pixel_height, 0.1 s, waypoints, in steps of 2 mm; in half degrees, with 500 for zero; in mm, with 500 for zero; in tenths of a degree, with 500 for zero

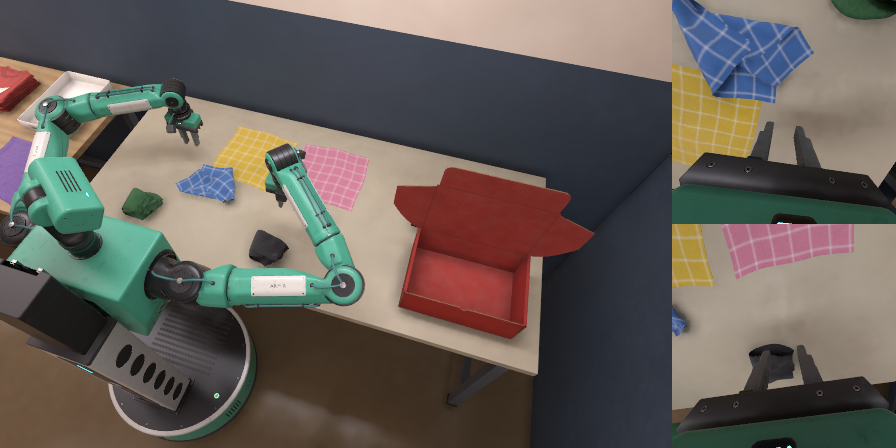R -138 1047 743, -1 100 0, 96 1 -29, 38. L -507 1090 1052, -1 100 -1, -96 0 27, 30. Base. Camera 2019, 1 84 54, 100 -1 0

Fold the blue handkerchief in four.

R288204486 L198153441500502500495 B501501500
